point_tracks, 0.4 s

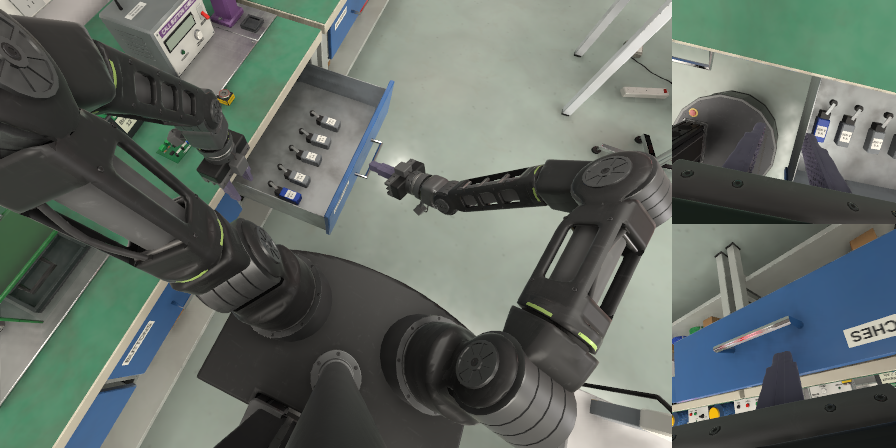R 115 -172 913, -63 -42 66, -71 65 -27, 0. L -231 -93 746, 0 36 93, 40 -85 33, 48. Camera 1525, 0 -36 -93
0: (404.8, 178.3, 0.834)
1: (375.7, 163.4, 0.915)
2: (371.2, 167.4, 0.910)
10: (223.4, 157.2, 0.634)
11: (247.2, 173.6, 0.758)
12: (233.0, 196.4, 0.735)

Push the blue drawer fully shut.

0: (402.5, 180.6, 0.849)
1: (373.6, 165.0, 0.928)
2: (369.0, 169.4, 0.922)
10: (223.1, 157.2, 0.634)
11: (247.0, 173.6, 0.758)
12: (232.8, 196.4, 0.735)
